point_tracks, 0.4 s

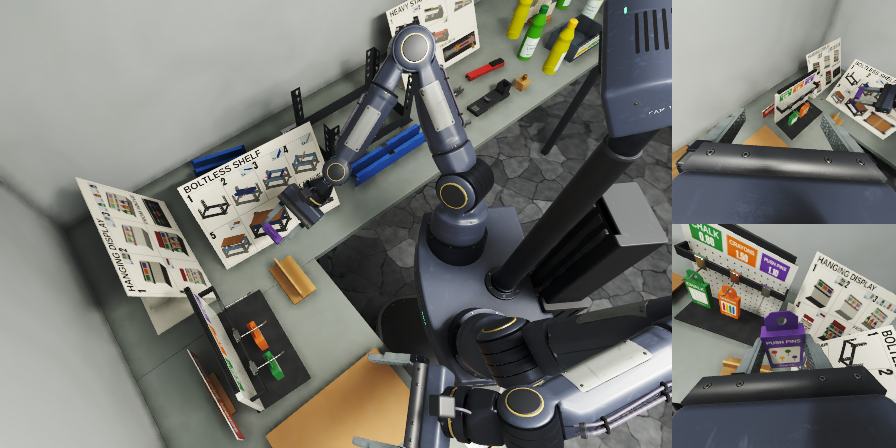R -155 19 1028, -71 66 24, -69 -72 -4, 55. L 52 267 619, -83 10 55, 22 -85 48, 110. Base. Camera 1149, -3 -50 -87
0: (306.9, 198.3, 1.000)
1: (284.2, 240.9, 1.030)
2: (263.8, 219.7, 1.027)
10: (445.9, 410.0, 0.552)
11: (376.3, 354.9, 0.650)
12: (361.0, 445.0, 0.588)
base: (0.000, 0.000, 0.000)

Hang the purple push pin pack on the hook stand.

0: (302.2, 240.1, 1.042)
1: (275.6, 280.3, 1.047)
2: (261.1, 259.0, 1.069)
10: (445.6, 409.9, 0.553)
11: (376.0, 354.8, 0.650)
12: (360.7, 444.8, 0.588)
